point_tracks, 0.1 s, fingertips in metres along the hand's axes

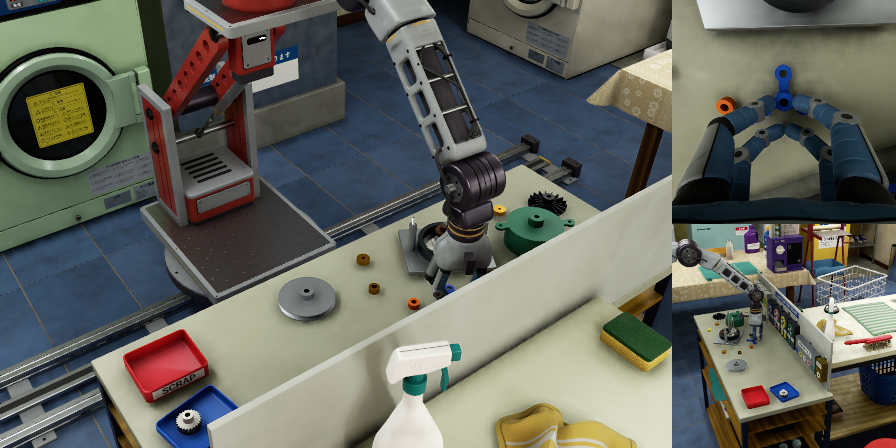R 209 131 1283, 0 79 62, 100 -5 7, 18, tips 18 -16 147, 18 17 147, -18 8 144, -18 -7 144. Base. Camera 911, 0 -79 -61
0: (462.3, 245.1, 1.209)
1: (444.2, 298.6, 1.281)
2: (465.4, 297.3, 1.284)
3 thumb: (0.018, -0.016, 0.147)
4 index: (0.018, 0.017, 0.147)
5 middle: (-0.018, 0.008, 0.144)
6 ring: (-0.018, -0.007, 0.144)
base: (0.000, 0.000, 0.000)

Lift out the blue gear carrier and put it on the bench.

0: (462.1, 245.9, 1.210)
1: (448.2, 299.2, 1.283)
2: (461.2, 298.4, 1.285)
3 thumb: (0.018, -0.010, 0.144)
4 index: (0.018, 0.007, 0.143)
5 middle: (-0.018, 0.006, 0.143)
6 ring: (-0.018, -0.005, 0.143)
